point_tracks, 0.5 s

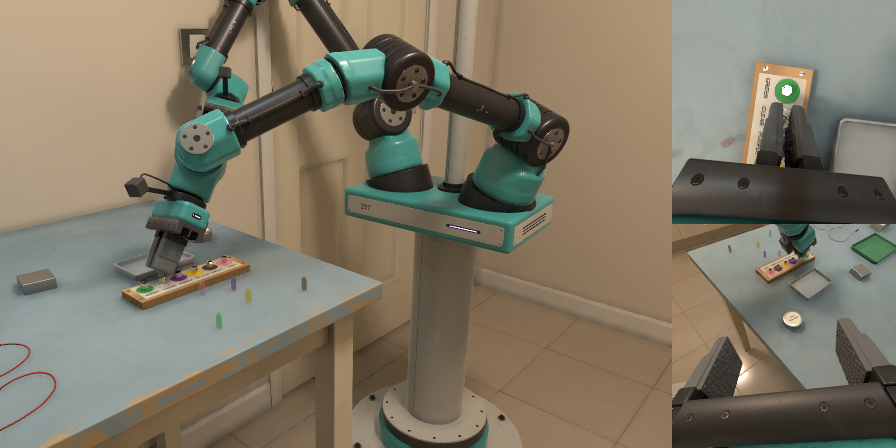R -256 -203 1255, 5 67 -74, -95 -20 -25, 94. L -284 65 916, -29 93 -22, -73 -7 68, 7. Camera 399, 0 -95 -32
0: (224.9, 104.1, 1.343)
1: (245.2, 138.0, 1.269)
2: (194.1, 125.8, 1.241)
10: (186.6, 195.2, 0.943)
11: (156.3, 262.0, 0.925)
12: (164.9, 263.9, 0.907)

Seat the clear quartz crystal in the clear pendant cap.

10: (193.0, 199.6, 0.932)
11: (158.6, 264.9, 0.922)
12: (165.4, 268.2, 0.909)
